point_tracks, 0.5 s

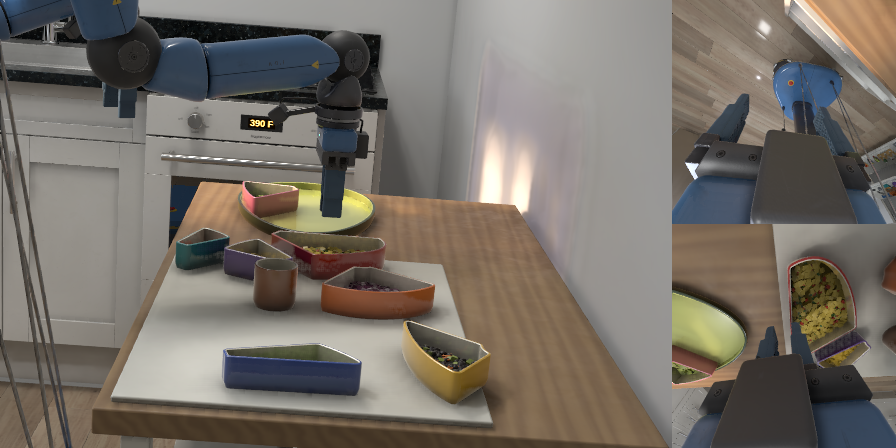R -8 -26 1670, -8 96 27, 10 28 -96, 22. L -379 -207 1953, -8 96 27, 43 27 -86, 94. Base. Camera 505, 8 -96 -27
0: (336.5, 126.3, 1.638)
1: (328.5, 201.7, 1.690)
2: (331.3, 209.1, 1.650)
10: (119.7, 35.2, 1.921)
11: (126.4, 110.5, 1.904)
12: (109.6, 98.6, 2.002)
base: (0.000, 0.000, 0.000)

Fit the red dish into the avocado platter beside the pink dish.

0: (339.0, 133.1, 1.627)
1: (332.2, 209.0, 1.680)
2: (332.2, 216.3, 1.639)
10: (119.6, 35.2, 1.921)
11: (126.4, 110.4, 1.904)
12: (109.5, 98.5, 2.002)
